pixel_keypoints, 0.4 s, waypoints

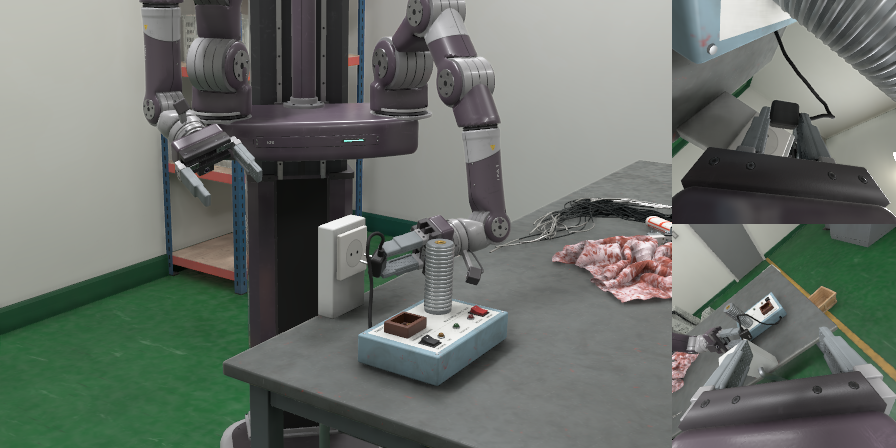R -181 -68 1584, 60 65 -46, -80 42 -44, 94. L 88 63 1608, -87 26 -41, 8 -76 -64, 39. Camera 615, 1 -96 -27

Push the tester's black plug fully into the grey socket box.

R358376500422420500366459500 L607539496548535507546572497
